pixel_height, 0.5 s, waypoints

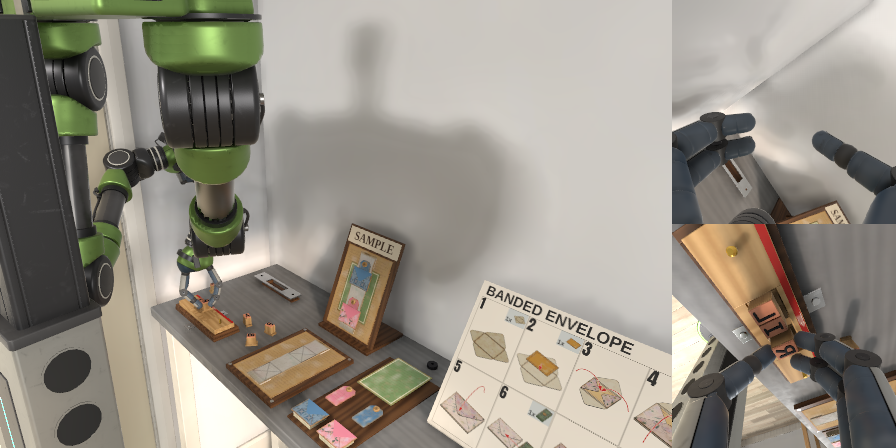R -339 671 1184, 17 97 -17, 92 -10 37, 14, tips 0 -16 145, 12 18 147, -12 13 146. L -340 350 1358, 54 35 77, 69 -70 -16, 48, tips 0 33 129, 12 -32 131, -12 -32 131. Base. Camera 727, 0 36 93, 100 0 0

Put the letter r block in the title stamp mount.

R203303048502499499486t500503499i500496499m500500500 L208163378500500500501t500500500i500501500m500501500 B500500500
